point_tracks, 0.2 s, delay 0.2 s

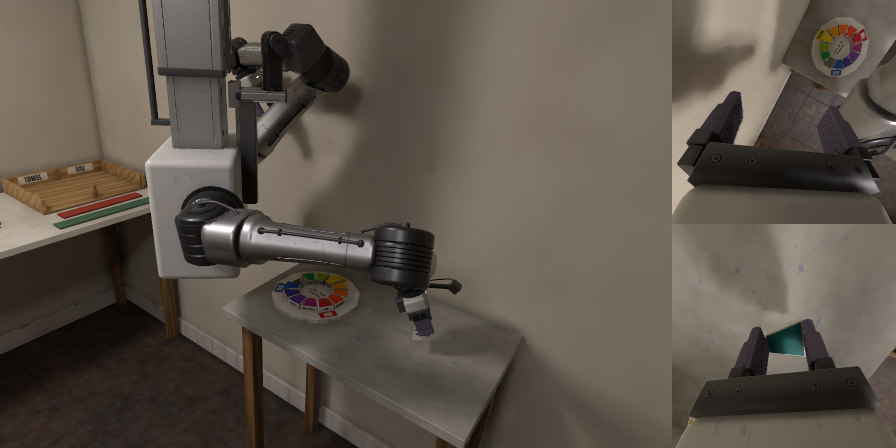R 221 250 1119, 34 87 35, -8 40 -91, 44. L -216 -357 1363, 45 81 37, -30 53 -79, 94. Base. Camera 1534, 5 -91 -41
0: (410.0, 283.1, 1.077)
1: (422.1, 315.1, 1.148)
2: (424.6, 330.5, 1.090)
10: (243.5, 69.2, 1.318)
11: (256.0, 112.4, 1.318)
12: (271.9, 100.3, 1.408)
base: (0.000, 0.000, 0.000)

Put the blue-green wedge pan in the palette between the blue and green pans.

0: (376.0, 257.6, 1.152)
1: (392.6, 296.2, 1.192)
2: (381.9, 304.9, 1.152)
10: (243.3, 68.8, 1.318)
11: (255.8, 112.0, 1.318)
12: (271.8, 99.9, 1.408)
